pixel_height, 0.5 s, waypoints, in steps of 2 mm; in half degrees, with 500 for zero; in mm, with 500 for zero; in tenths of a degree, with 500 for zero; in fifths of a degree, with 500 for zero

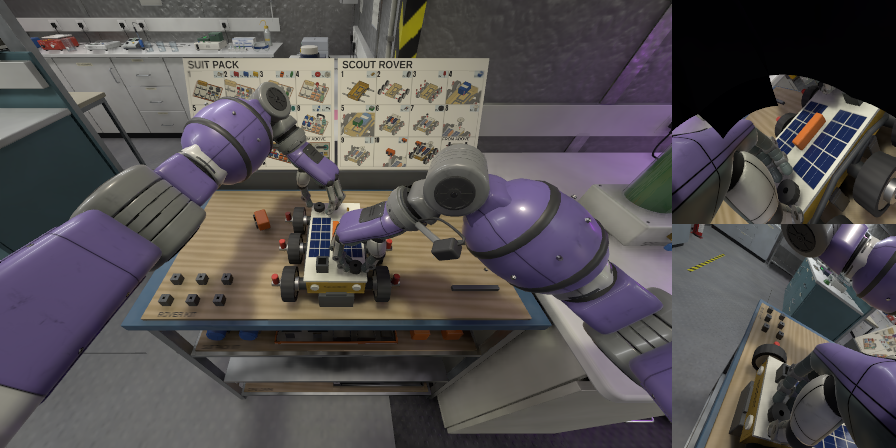R 37 360 261, -1 100 2, -97 -1 26, 17, tips 16 31 124, 24 63 125, 6 63 126, -10 43 56. L -38 362 428, 0 100 1, -94 -1 35, 35, tips 15 -22 125, 23 -72 125, 7 -72 126, -10 -40 66. Base. Head 0 45. Camera 1322, 0 70 71, 100 0 0

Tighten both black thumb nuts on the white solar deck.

R355261484500500500485t501516495i498493498m500490496r500500500 L319204480500500500501t500500500i500500500m500499500r500500500 B500500500
